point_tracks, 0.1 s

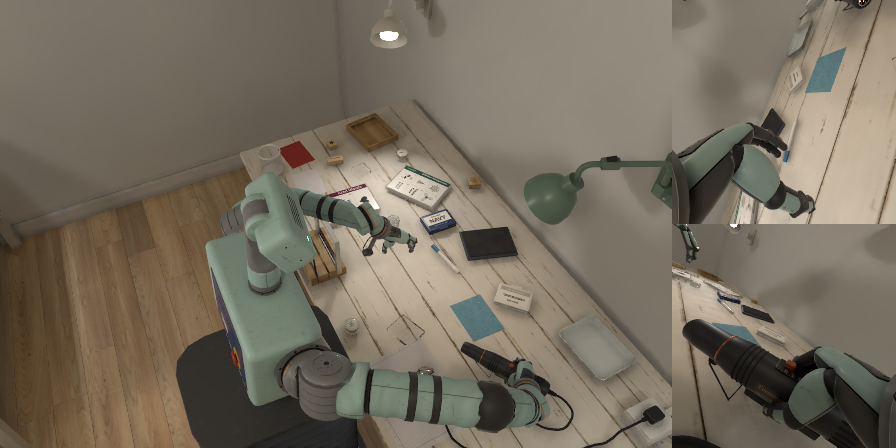R 452 388 1522, -14 34 93, 55 -76 36, 28, tips 14 20 104, 18 62 105, 3 59 105. L 182 76 1733, 4 49 87, -100 9 0, 62, tips 13 -2 105, 18 -77 106, 3 -77 105. Base. Camera 1462, -6 -67 -74
0: (530.6, 368.2, 1.411)
1: (505.9, 381.4, 1.514)
2: (514.0, 365.6, 1.531)
3: (0.014, 0.020, 0.104)
4: (0.018, 0.062, 0.105)
5: (0.003, 0.059, 0.105)
10: (399.0, 228.9, 1.628)
11: (382.8, 249.9, 1.733)
12: (410.8, 247.5, 1.733)
13: (0.013, -0.002, 0.105)
14: (0.018, -0.077, 0.106)
15: (0.003, -0.077, 0.105)
base: (0.000, 0.000, 0.000)

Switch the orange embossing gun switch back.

0: (530.4, 368.8, 1.413)
1: (507.0, 379.4, 1.519)
2: (512.6, 368.6, 1.531)
3: (0.018, 0.056, 0.087)
4: (0.017, 0.042, 0.099)
5: (0.004, 0.045, 0.100)
10: (398.9, 228.9, 1.628)
11: (382.7, 249.9, 1.733)
12: (410.7, 247.5, 1.733)
15: (0.003, -0.076, 0.106)
